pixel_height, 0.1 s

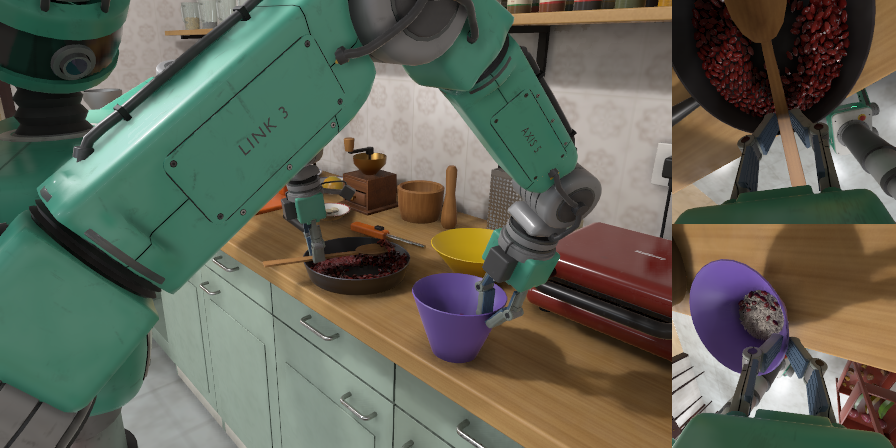R 210 374 644, -19 94 29, 50 35 -80, 7. L -46 409 954, 13 99 5, 30 1 -96, 16. Base. Camera 469, -1 34 94, 100 2 0

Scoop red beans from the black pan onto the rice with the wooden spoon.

R490313095500500500493 L315248070502500492484 B500500500
